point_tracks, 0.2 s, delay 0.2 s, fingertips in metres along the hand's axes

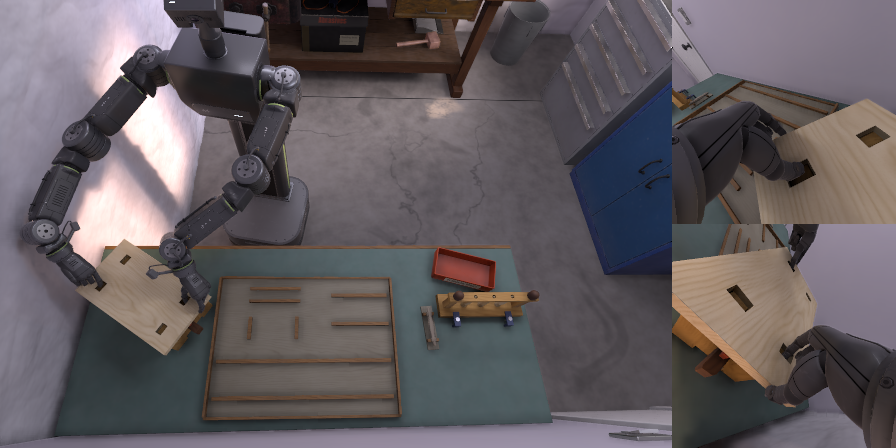R -739 169 1104, -17 60 78, 84 50 -21, 28, tips 12 12 104, 13 68 105, 6 37 53, -8 36 47, -18 35 43. L -426 243 1085, -29 72 63, -84 -51 19, 28, tips 13 -11 105, 12 -66 106, 5 -38 53, -9 -35 47, -18 -35 43. Base. Camera 1306, 5 -43 -90
0: (76.3, 257.8, 1.010)
1: (86.3, 274.4, 1.109)
2: (97.3, 282.8, 1.099)
3 thumb: (0.012, 0.012, 0.104)
4 index: (0.013, 0.068, 0.105)
5 middle: (0.006, 0.037, 0.053)
6 ring: (-0.008, 0.036, 0.047)
7 little: (-0.018, 0.035, 0.043)
10: (194.5, 279.3, 1.010)
11: (186.2, 300.0, 1.090)
12: (198.7, 308.9, 1.081)
13 thumb: (0.013, -0.011, 0.105)
14 index: (0.012, -0.066, 0.106)
15 middle: (0.005, -0.038, 0.053)
16 ring: (-0.009, -0.035, 0.047)
17 little: (-0.018, -0.035, 0.043)
base: (0.000, 0.000, 0.000)

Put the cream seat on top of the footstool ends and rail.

0: (76.8, 258.1, 1.012)
1: (85.4, 273.8, 1.111)
2: (98.7, 283.9, 1.100)
3 thumb: (0.012, 0.005, 0.104)
4 index: (0.013, 0.075, 0.105)
5 middle: (0.006, 0.037, 0.056)
6 ring: (-0.008, 0.036, 0.049)
7 little: (-0.018, 0.034, 0.044)
10: (194.4, 279.5, 1.011)
11: (185.2, 299.4, 1.092)
12: (199.9, 309.9, 1.081)
13 thumb: (0.013, -0.004, 0.105)
14 index: (0.013, -0.072, 0.106)
15 middle: (0.005, -0.037, 0.056)
16 ring: (-0.009, -0.034, 0.049)
17 little: (-0.018, -0.035, 0.045)
